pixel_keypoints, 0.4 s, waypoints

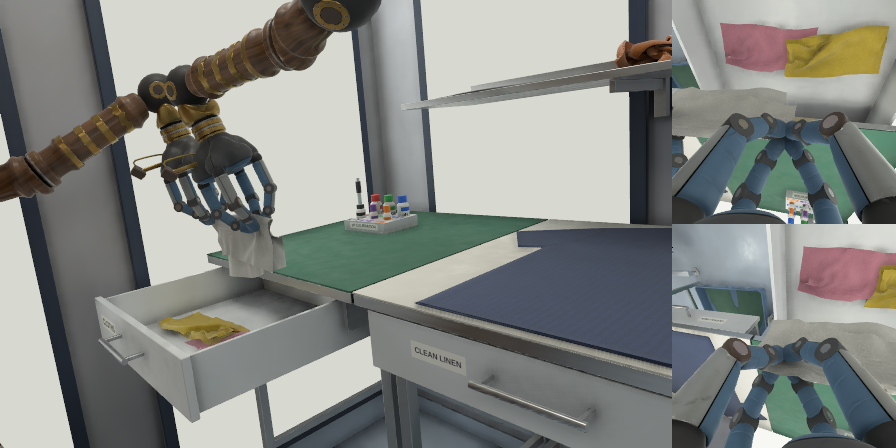R -154 -1 942, 43 90 7, 11 -13 98, 3, tips 0 -11 175, 11 -2 175, -1 11 175, -14 0 176. L -270 -15 1085, 36 92 17, -93 34 16, 4, tips 0 13 174, 11 4 175, -2 -10 174, -11 0 174. Base. Camera 1083, -11 -98 -17

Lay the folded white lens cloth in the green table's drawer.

R342463459368553450372551445t500516489i476502484m501475482r525500484 L311455461329537454337534456t500487491i476497483m502523484r523500484 B500500500
